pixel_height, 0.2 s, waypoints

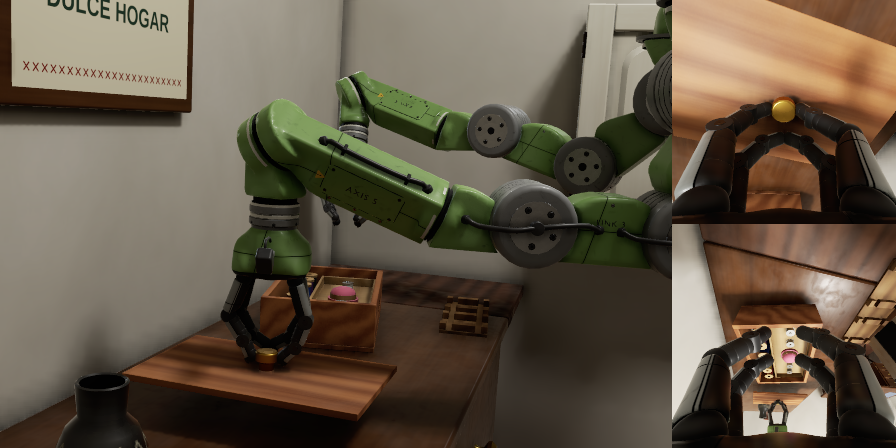R 30 189 1472, -3 94 -34, 100 0 -9, 26, tips 19 -21 147, 18 21 147, -18 21 146, -18 -21 147. L -68 280 904, -1 100 0, -100 -1 6, 21, tips 18 18 147, 18 -19 147, -18 -5 142, -18 6 142. Base. Camera 359, 1 14 99, 100 -5 0

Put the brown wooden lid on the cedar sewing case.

R346216170500500500501t500499500i500500500m500500500r500500500 L274320105499504499485t500482493i500527489m500511495r500489495 B500500500
